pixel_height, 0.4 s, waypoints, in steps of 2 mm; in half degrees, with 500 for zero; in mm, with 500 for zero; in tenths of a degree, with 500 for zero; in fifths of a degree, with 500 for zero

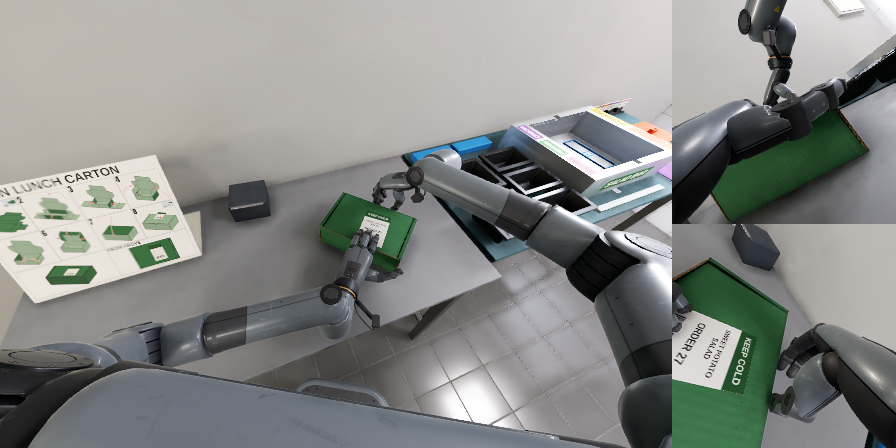R 159 565 520, 1 100 1, -78 0 63, 32, tips 17 23 123, 26 71 125, 6 71 125, -15 72 121. L 88 598 353, 27 70 66, -24 71 -66, 44, tips 110 -45 67, 29 -105 124, 6 -106 124, -18 -107 121. Base. Head 8 52. Camera 1445, 0 79 62, 100 0 0

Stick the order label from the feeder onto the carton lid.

R383203455500497500501t501499501i500500501m500499500r499501500 L351247431498505501501t500500500i500498500m500499502r500500500 B500500500
